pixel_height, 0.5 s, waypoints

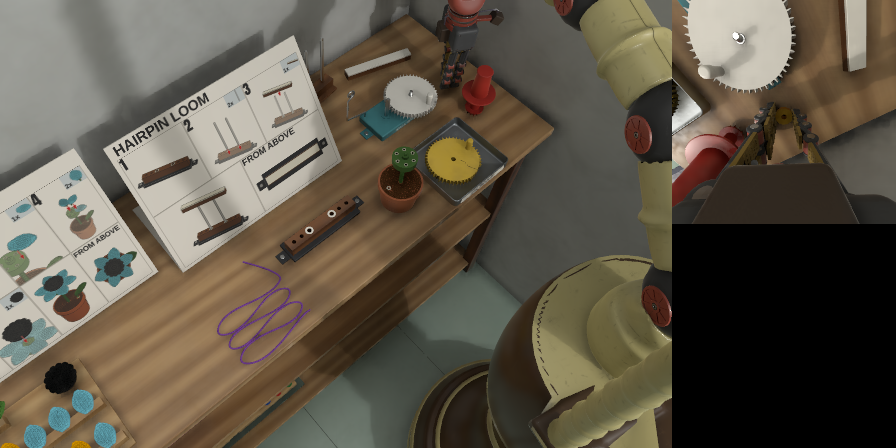R 275 1117 1024, 0 100 -1, -21 1 98, 25. Base. Camera 1145, 1 87 49, 100 -1 0

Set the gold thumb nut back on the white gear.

R434069078500427500491 B500500500
